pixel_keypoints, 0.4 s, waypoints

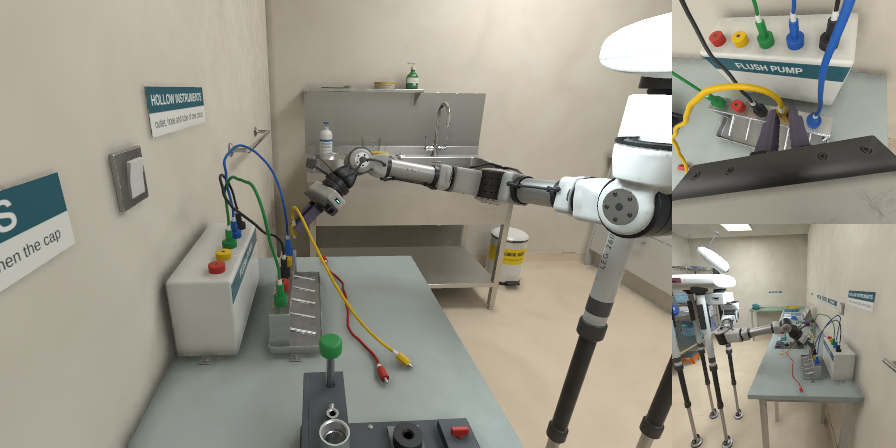R -95 5 898, -68 72 -11, -45 -31 84, 14. Base. Camera 1325, 1 -94 -35

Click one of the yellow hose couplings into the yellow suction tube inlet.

R484461493451515500449511487 B500500500
